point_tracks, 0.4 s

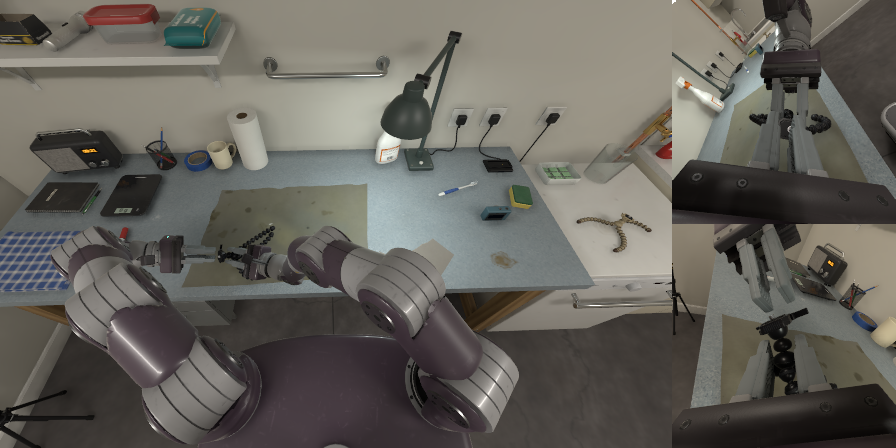R -314 96 835, -90 -13 42, 16 -99 3, 26. L -360 88 790, 95 5 32, -12 97 22, 15. Camera 844, 0 -58 -81
0: (262.8, 262.3, 0.785)
1: (230.2, 262.3, 0.834)
2: (232.8, 247.2, 0.835)
10: (161.7, 253.0, 0.751)
11: (209.6, 259.2, 0.794)
12: (209.9, 247.8, 0.786)

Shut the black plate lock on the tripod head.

0: (262.9, 262.2, 0.785)
1: (231.0, 258.0, 0.835)
2: (232.2, 251.3, 0.835)
10: (164.4, 239.3, 0.760)
11: (211.4, 245.5, 0.802)
12: (211.9, 239.2, 0.797)
